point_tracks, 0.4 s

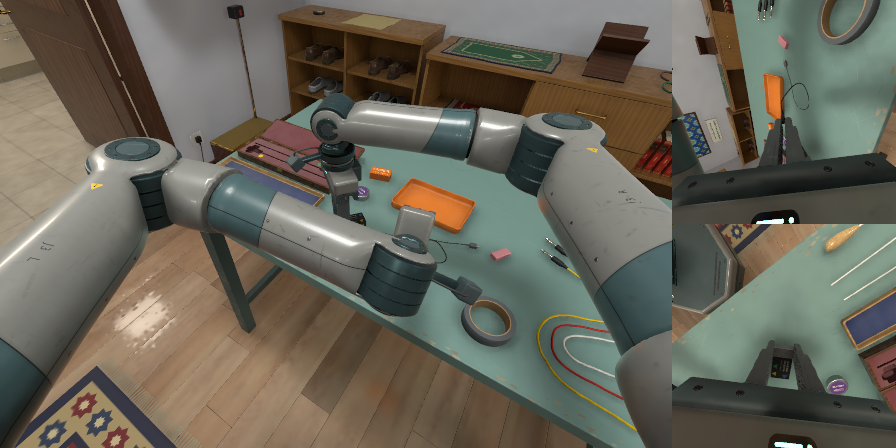R 13 -2 751, 6 70 71, -25 -67 69, 34. L 146 23 596, 31 -13 94, -21 96 20, 6. Camera 583, 0 -71 -70
0: (337.8, 180.9, 0.666)
1: (343.7, 229.9, 0.733)
2: (337.6, 214.4, 0.770)
10: (407.6, 248.8, 0.483)
11: (412.1, 241.9, 0.599)
12: (415.8, 228.7, 0.594)

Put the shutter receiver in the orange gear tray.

0: (349.8, 179.8, 0.661)
1: (356.5, 226.8, 0.730)
2: (358.2, 221.1, 0.744)
10: (407.6, 248.7, 0.484)
11: (412.6, 240.5, 0.599)
12: (415.4, 230.1, 0.594)
